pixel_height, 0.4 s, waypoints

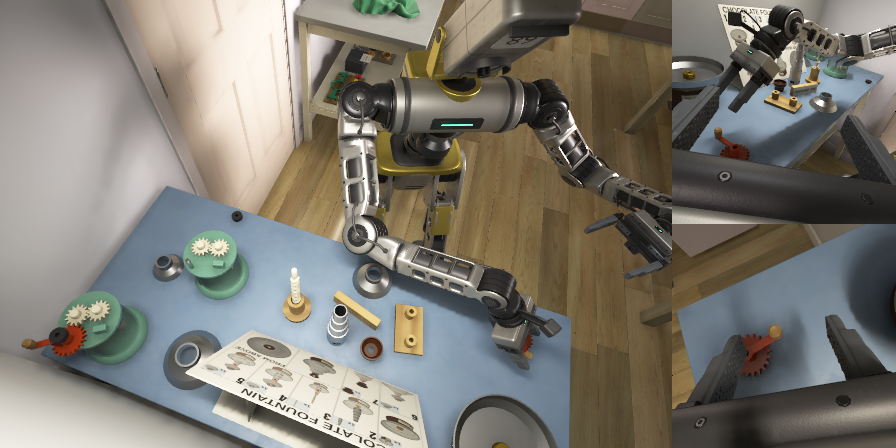R 448 809 189, 57 74 -35, -52 0 -85, 72. L 620 691 366, -94 7 -33, -32 8 94, 110. Base. Camera 926, 3 85 52, 100 -4 0

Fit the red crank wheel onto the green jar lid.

R540347106502492503500 L610249236
